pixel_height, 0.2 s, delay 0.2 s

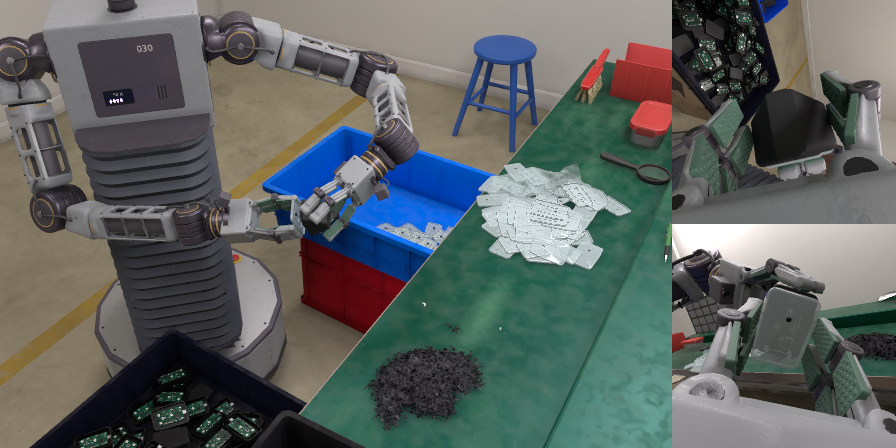R -119 849 1133, 96 -20 -19, -7 49 -87, 52. L -62 843 1110, -71 48 -52, -25 -86 -46, 79. Camera 1023, -2 61 79, 100 3 0

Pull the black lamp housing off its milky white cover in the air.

R285217173499500500490 L328220184500500500491
